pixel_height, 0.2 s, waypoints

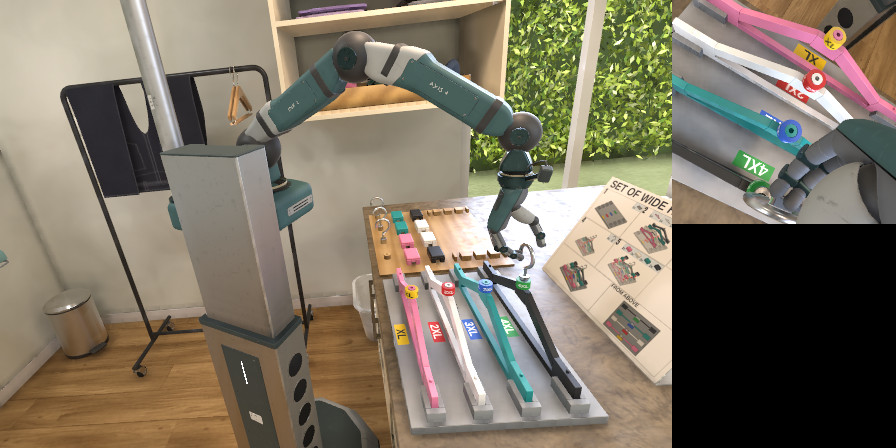R 359 386 684, 58 80 -15, -77 60 20, 32, tips 15 23 124, 21 70 126, 4 70 125. Base. Camera 603, -4 39 92, 99 10 0

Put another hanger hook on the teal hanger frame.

R525236240500499500499t500500500i500500500m500500500 B500500500
